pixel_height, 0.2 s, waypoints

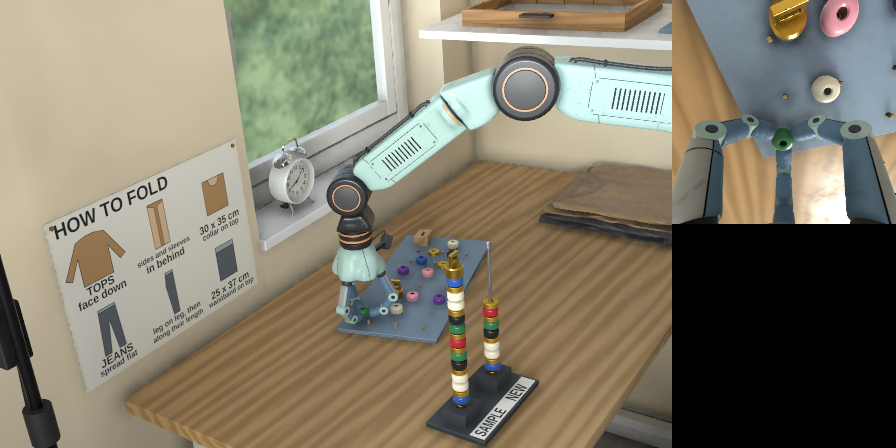R -30 802 1404, 0 100 0, 38 0 -92, 19, tips 0 -18 132, 15 8 132, -15 8 132. Base. Camera 817, -4 40 92, 99 10 0

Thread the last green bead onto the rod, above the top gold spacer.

R368285087500512500485t500503498i496498498m505497498 B500500500
